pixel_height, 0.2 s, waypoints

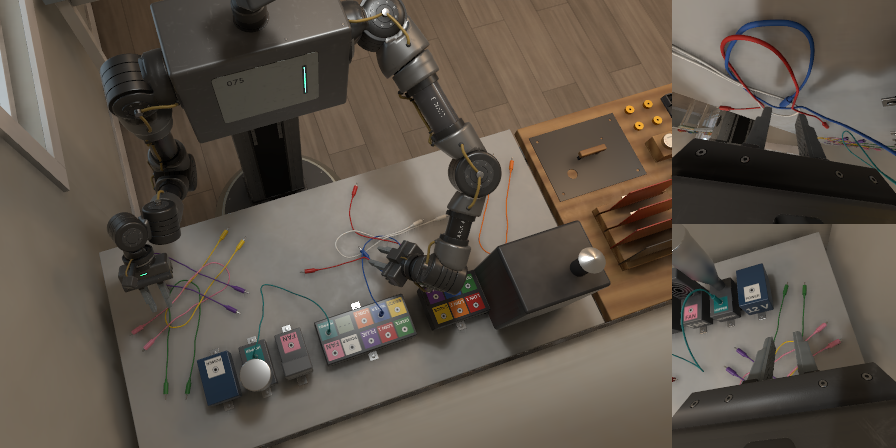R -388 1326 259, 21 76 -61, -95 0 -31, 26. L 146 1437 412, -58 71 40, -56 0 -83, 34. Base. Camera 1489, 2 94 33, 100 -2 0

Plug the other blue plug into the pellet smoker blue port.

R160303162 L378256053500500500492 B500500500
